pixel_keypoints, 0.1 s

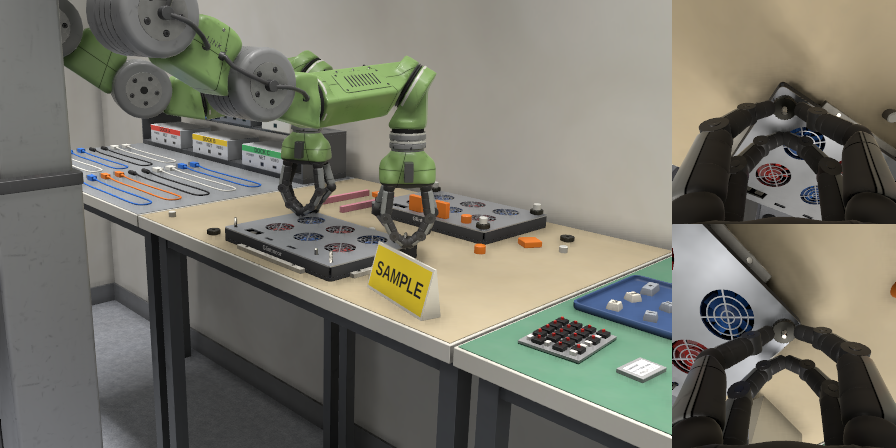R 118 23 1233, 1 97 23, 100 0 -4, 18, tips 18 -16 145, 18 17 145, -18 5 145, -18 -3 146. L -62 -32 1430, -4 97 24, 96 11 -27, 18, tips 18 17 145, 18 -17 146, -18 -5 145, -18 4 145. Base. Camera 382, 1 -97 -26

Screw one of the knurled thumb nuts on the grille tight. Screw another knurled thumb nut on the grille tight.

R570414500561519500575519500t500531482i500456470m500459466r500543463 L470383500473475501463473499t500468481i500545469m500541467r500459466 B500500500
